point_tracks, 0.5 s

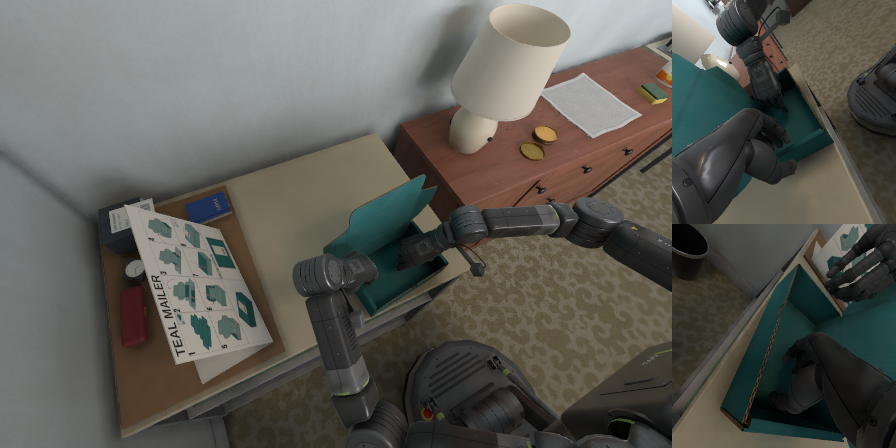R 214 111 875, 0 30 95, -93 35 -11, 34, tips 15 13 124, 15 82 125, 6 44 74, -10 40 66, -22 39 59. L 55 153 751, -3 50 86, -83 47 -31, 26, tips 15 -25 124, 21 -66 125, 4 -67 125, -13 -68 121, -28 -70 109. Base. Camera 1629, 4 -49 -87
0: (420.9, 252.8, 0.761)
1: (418.3, 258.3, 0.878)
2: (401.2, 265.1, 0.873)
3: (0.015, 0.013, 0.124)
4: (0.015, 0.082, 0.125)
5: (0.006, 0.044, 0.074)
6: (-0.010, 0.040, 0.066)
7: (-0.022, 0.039, 0.059)
10: (362.9, 266.9, 0.647)
11: (349.7, 290.4, 0.744)
12: (364.9, 280.3, 0.758)
13: (0.015, -0.025, 0.124)
14: (0.021, -0.066, 0.125)
15: (0.004, -0.067, 0.125)
16: (-0.013, -0.068, 0.121)
17: (-0.028, -0.070, 0.109)
base: (0.000, 0.000, 0.000)

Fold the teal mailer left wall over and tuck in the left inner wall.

0: (419.1, 255.1, 0.770)
1: (418.7, 259.6, 0.887)
2: (400.4, 267.2, 0.882)
3: (0.014, 0.013, 0.124)
4: (0.017, 0.090, 0.126)
6: (-0.010, 0.040, 0.065)
7: (-0.021, 0.039, 0.059)
10: (362.1, 267.3, 0.646)
11: (349.0, 290.8, 0.742)
12: (364.1, 280.8, 0.757)
13: (0.015, -0.027, 0.124)
14: (0.021, -0.067, 0.125)
15: (0.004, -0.067, 0.126)
